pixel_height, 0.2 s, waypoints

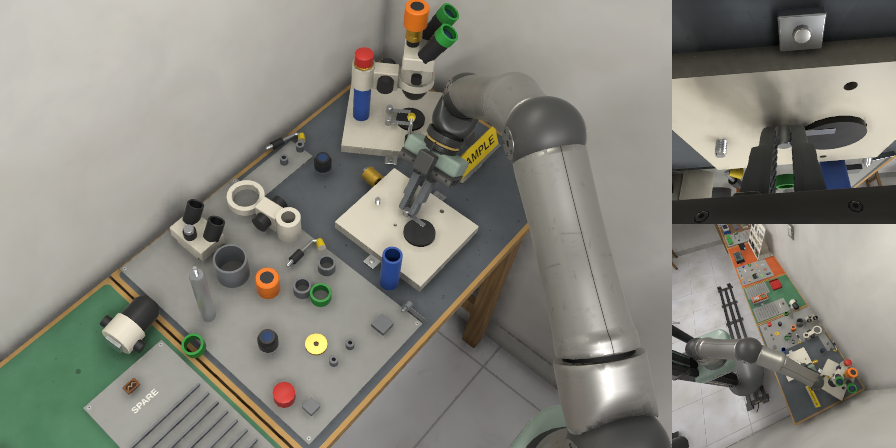R 143 1084 777, -39 79 -47, 76 -2 -65, 11. Base. Camera 1118, 1 83 56, 100 -1 0

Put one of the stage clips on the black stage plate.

R409205034500500500516 B500500500
